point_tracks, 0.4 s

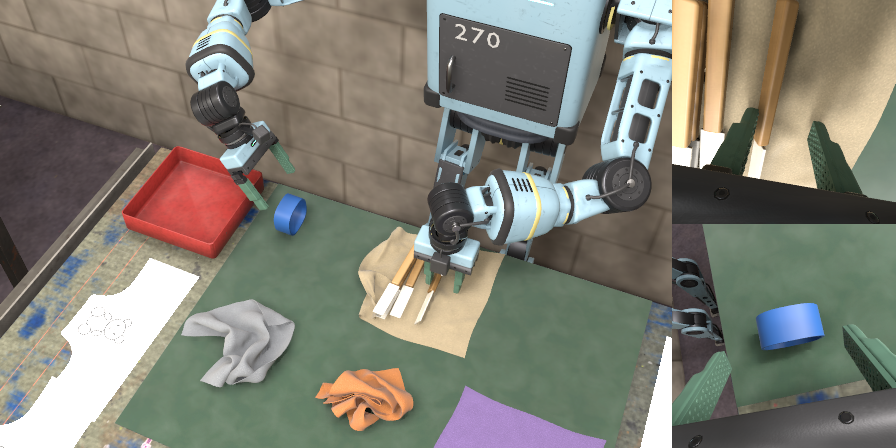R -122 -77 1662, 51 72 47, -45 69 -57, 100. L 206 110 1590, 4 65 76, 91 28 -30, 45. Base. Camera 2158, -3 -66 -75
0: (240.5, 138.5, 1.606)
1: (288.6, 165.2, 1.696)
2: (259.1, 204.8, 1.628)
10: (446.3, 240.6, 1.499)
11: (458.9, 285.6, 1.580)
12: (426.6, 275.3, 1.600)
base: (0.000, 0.000, 0.000)

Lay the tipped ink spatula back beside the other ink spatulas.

10: (447.6, 236.8, 1.505)
11: (460.1, 281.8, 1.587)
12: (427.9, 271.6, 1.606)
